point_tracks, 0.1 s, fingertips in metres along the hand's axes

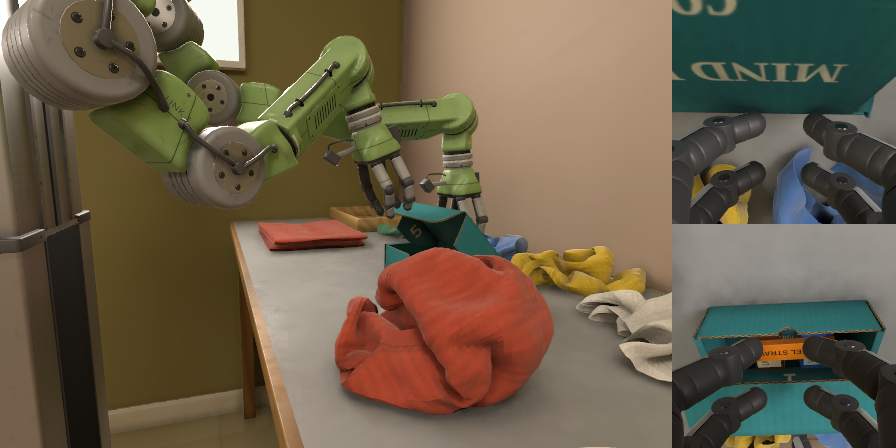R 104 -33 717, 34 90 26, -32 -15 94, 24, tips 18 -20 146, 18 20 146, -18 21 147, -18 -20 146. L 270 28 849, 11 98 19, -33 -15 93, 23, tips 19 19 147, 18 -19 146, -18 -20 147, -18 20 147. Base. Camera 241, 0 -99 -16
0: (371.0, 142.0, 0.686)
1: (397.4, 206.2, 0.696)
2: (386.4, 203.7, 0.737)
3 thumb: (0.018, -0.020, 0.146)
4 index: (0.018, 0.020, 0.146)
5 middle: (-0.018, 0.021, 0.147)
6 ring: (-0.018, -0.020, 0.146)
10: (457.5, 180.6, 0.826)
11: (453.9, 234.1, 0.869)
12: (466.3, 237.6, 0.829)
13 thumb: (0.019, 0.019, 0.147)
14 index: (0.018, -0.019, 0.146)
15 middle: (-0.018, -0.020, 0.147)
16 ring: (-0.018, 0.020, 0.147)
base: (0.000, 0.000, 0.000)

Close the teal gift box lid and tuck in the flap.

0: (385.2, 136.1, 0.693)
1: (413.6, 198.6, 0.704)
2: (401.8, 196.6, 0.746)
4 index: (0.018, 0.019, 0.146)
5 middle: (-0.018, 0.020, 0.146)
10: (455.9, 186.3, 0.827)
11: (451.1, 239.1, 0.874)
12: (465.6, 243.6, 0.827)
13 thumb: (0.018, 0.021, 0.148)
14 index: (0.018, -0.025, 0.149)
